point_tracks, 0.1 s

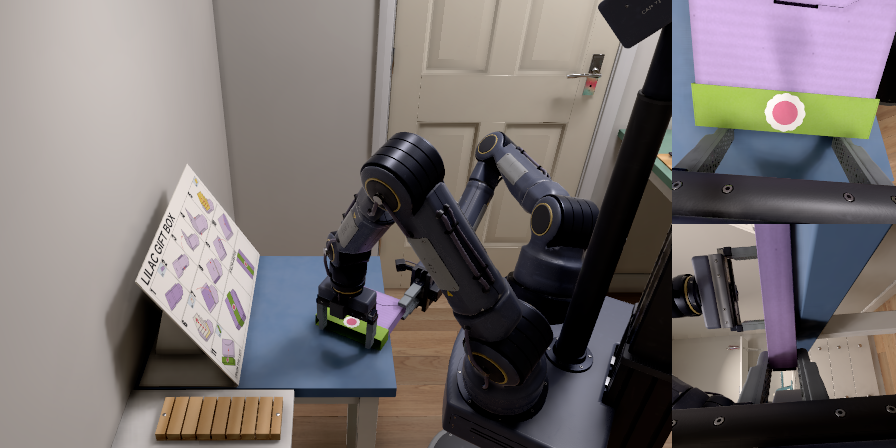R 151 189 1268, -56 46 -69, -2 83 56, 25. L 21 227 1191, -2 83 56, 87 28 -39, 100. Base. Camera 880, 1 -83 -56
0: (426.5, 279.5, 1.351)
1: (403.4, 300.1, 1.255)
2: (401.6, 315.0, 1.280)
10: (346.4, 287.5, 1.124)
11: (370.5, 341.5, 1.168)
12: (320.2, 321.0, 1.215)
base: (0.000, 0.000, 0.000)

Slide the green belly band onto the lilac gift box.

0: (426.5, 279.5, 1.350)
1: (403.3, 300.8, 1.256)
2: (401.6, 314.4, 1.279)
10: (349.1, 284.4, 1.133)
11: (373.0, 338.1, 1.177)
12: (323.0, 317.9, 1.224)
